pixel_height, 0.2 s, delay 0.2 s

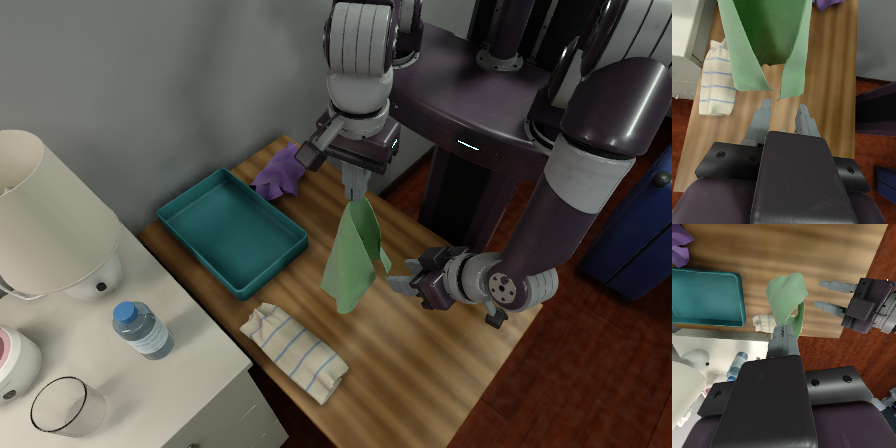R 21 436 389, 0 100 1, 88 1 -47, 2. L 106 604 341, -49 74 46, 71 4 71, 37. Base. Camera 790, -2 80 60, 100 2 0

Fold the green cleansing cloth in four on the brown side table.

R355188354500500500499 B500500500
